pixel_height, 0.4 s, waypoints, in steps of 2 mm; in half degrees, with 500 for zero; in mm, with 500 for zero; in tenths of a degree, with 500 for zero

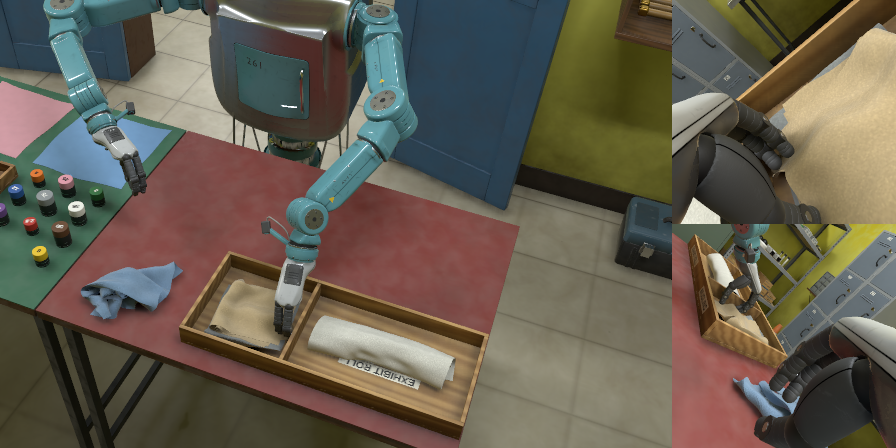R -374 1142 1239, 24 91 -35, 52 -42 -74, 25, tips 15 27 124, 21 67 125, 4 67 125. L -28 1238 967, 0 100 0, 17 0 99, 48, tips 15 -15 125, 22 -79 126, 4 -78 125. Base. Camera 2025, 4 70 71, 100 -6 0

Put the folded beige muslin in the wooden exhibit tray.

R135185442500500500499t500501500i500499500m500499500 L285318392500504500516t500509499i500492499m500494500 B500500500
